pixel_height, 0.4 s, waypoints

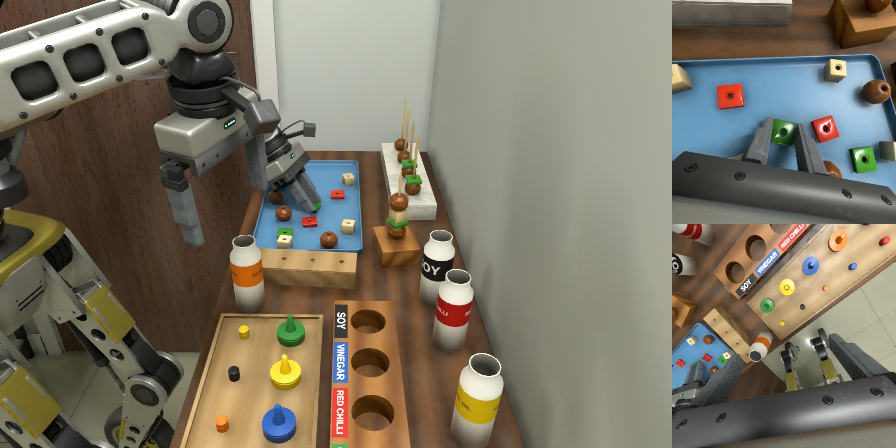R -124 290 505, 3 100 9, -47 9 -88, 110. L -50 530 929, 54 82 -19, -33 0 -94, 28. Base. Camera 551, 0 53 85, 100 0 0

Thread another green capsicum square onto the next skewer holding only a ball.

L318174080500500500496
